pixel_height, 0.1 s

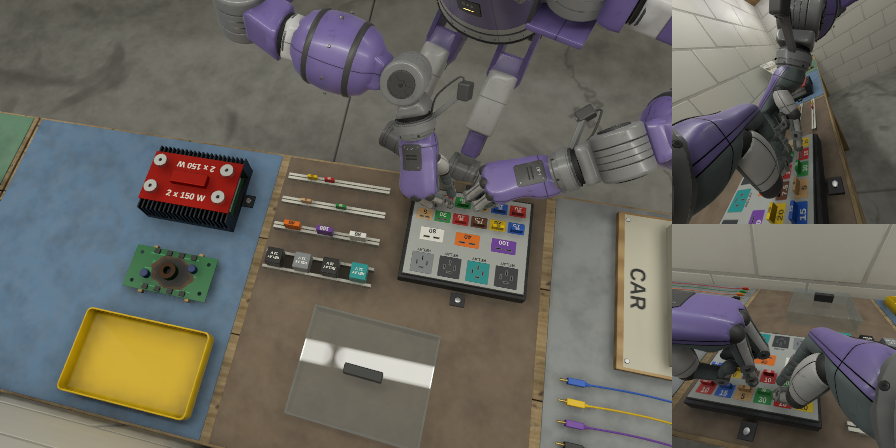R 120 765 350, 49 87 -9, -34 9 -93, 1, tips 15 32 125, 17 52 126, 7 45 62, -10 43 55. L 164 750 348, -35 94 5, 93 34 12, 0, tips 21 -44 81, 17 -48 125, 6 -43 74, -10 -40 66. Base. Camera 827, -9 92 38, 100 9 0

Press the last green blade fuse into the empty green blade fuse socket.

R417197064495499502510t500495499i498511500m500498507r500499506 L476196083500500500500t500500500i500499500m500500499r500500500 B500500500
